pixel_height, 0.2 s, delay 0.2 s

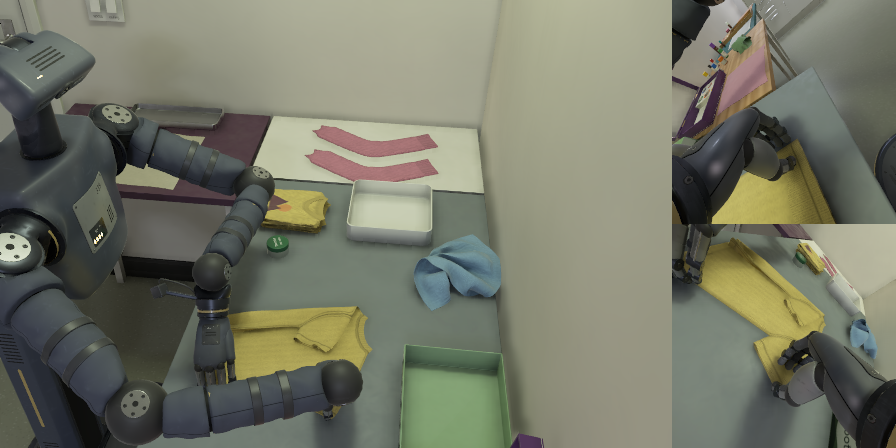R -9 1027 784, 0 100 1, -7 -1 100, 28, tips 15 26 124, 21 68 125, 4 68 125, -12 68 122, -28 71 109. L -238 1027 837, 0 100 0, -6 0 100, 22, tips 15 -28 124, 21 -65 125, 4 -66 125, -13 -66 121, -28 -68 109. Base. Camera 1042, 1 60 80, 100 -1 0

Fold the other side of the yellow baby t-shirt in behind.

R326404013500500500492t500504500i500496500m500496500r500494500l500495500 L210380015500500500492t500497500i500504500m500504500r500505500l500505500 B500500500
